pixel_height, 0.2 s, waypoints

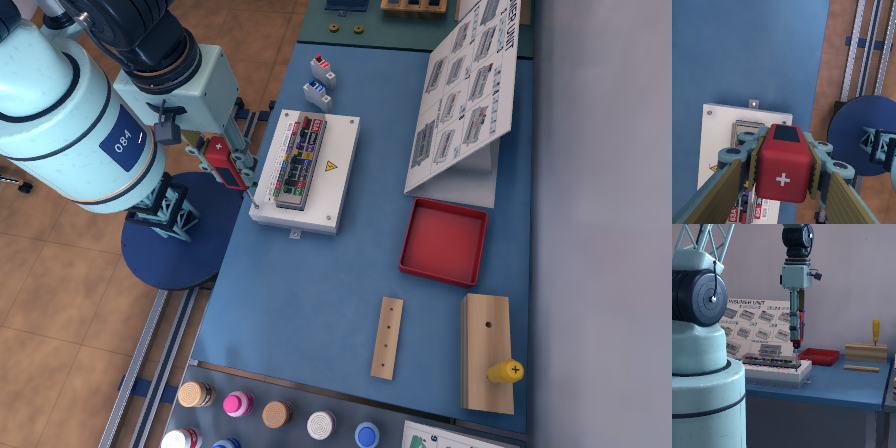R -240 578 372, 0 100 0, -98 0 21, 41. Camera 794, -9 91 41, 100 10 0

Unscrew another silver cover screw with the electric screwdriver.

R232169215500500500492
